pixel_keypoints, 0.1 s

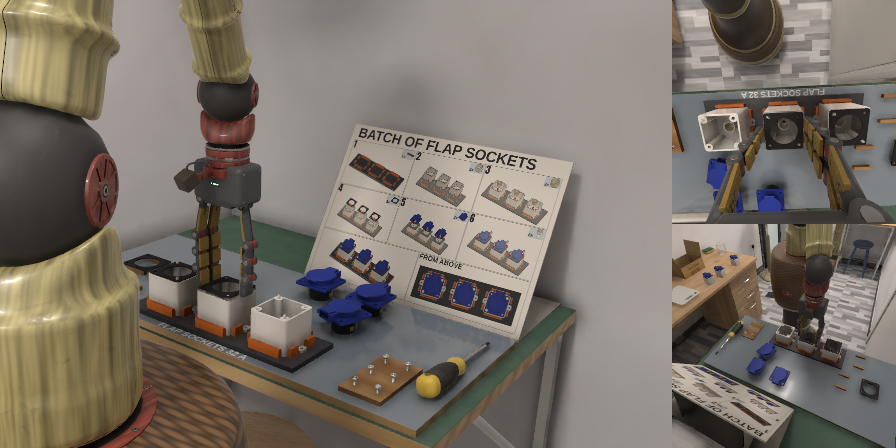R -164 80 1209, -5 95 31, -82 -21 53, 64. Camera 559, 5 -95 -31

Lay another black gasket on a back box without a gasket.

R391465501415590498368567503
